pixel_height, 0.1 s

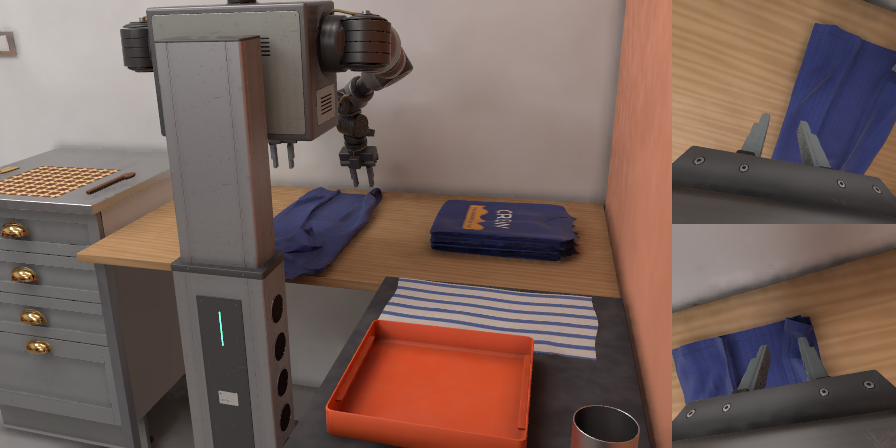R 67 569 2022, 15 95 28, 94 -5 -34, 40. L -176 486 1962, 3 99 10, 96 0 -28, 39. Base. Camera 628, -1 33 94, 100 4 0

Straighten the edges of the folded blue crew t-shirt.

R363183054 L283163142 B500500500
